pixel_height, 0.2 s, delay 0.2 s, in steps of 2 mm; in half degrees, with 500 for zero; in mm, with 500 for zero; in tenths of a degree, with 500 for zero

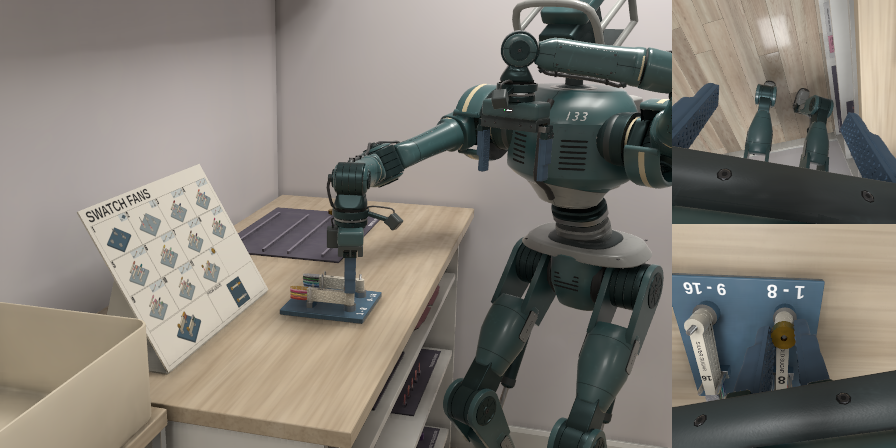R 28 534 1502, 0 100 0, -2 0 -100, 20. L 313 292 1433, 0 100 0, -72 0 70, 110. Base. Camera 1399, 0 26 96, 100 0 0

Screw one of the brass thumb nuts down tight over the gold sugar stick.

R349285431500598500481 L511168553 B500500500
